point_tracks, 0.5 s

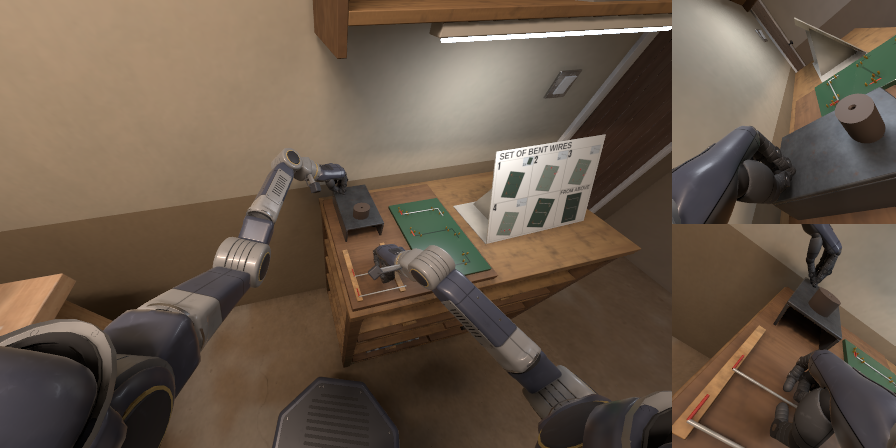R 130 143 669, -10 67 73, -22 -73 64, 6, tips 17 32 106, 18 63 108, 7 43 74, -10 40 66, -21 39 60. L 17 -115 797, 26 51 82, -83 55 -8, 0, tips 15 -49 121, 22 -54 127, 4 -50 124, -12 -51 122, -27 -53 109. Base. Camera 623, 0 -66 -75
0: (389.5, 247.2, 0.581)
1: (380.0, 274.8, 0.661)
2: (376.9, 267.1, 0.678)
3: (0.017, 0.032, 0.106)
4: (0.018, 0.063, 0.108)
5: (0.007, 0.043, 0.074)
6: (-0.010, 0.040, 0.066)
7: (-0.021, 0.039, 0.060)
10: (330.6, 166.4, 0.699)
11: (337.4, 192.1, 0.797)
12: (342.1, 189.1, 0.798)
13: (0.015, -0.049, 0.121)
14: (0.022, -0.054, 0.127)
15: (0.004, -0.050, 0.124)
16: (-0.012, -0.051, 0.122)
17: (-0.027, -0.053, 0.109)
base: (0.000, 0.000, 0.000)

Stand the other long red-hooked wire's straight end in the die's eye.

0: (389.5, 246.9, 0.583)
1: (379.6, 273.6, 0.665)
2: (377.3, 267.8, 0.677)
3: (0.017, 0.037, 0.106)
4: (0.019, 0.054, 0.108)
5: (0.007, 0.044, 0.073)
6: (-0.010, 0.041, 0.066)
7: (-0.021, 0.039, 0.059)
10: (331.3, 172.2, 0.713)
11: (337.4, 197.5, 0.810)
12: (342.0, 194.6, 0.812)
13: (0.016, -0.050, 0.120)
14: (0.021, -0.044, 0.123)
15: (0.004, -0.048, 0.124)
